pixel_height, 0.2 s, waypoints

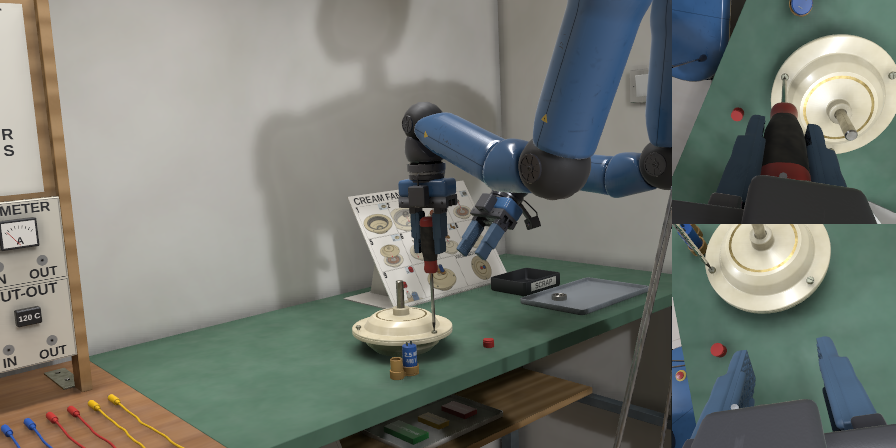R 268 272 1462, -59 74 -32, -47 0 88, 50. L 158 227 1288, 0 100 0, -84 0 55, 30. Base. Camera 438, -1 14 99, 100 6 0

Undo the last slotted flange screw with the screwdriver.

R472249166500500500500 L429242217500507500470 B500500500
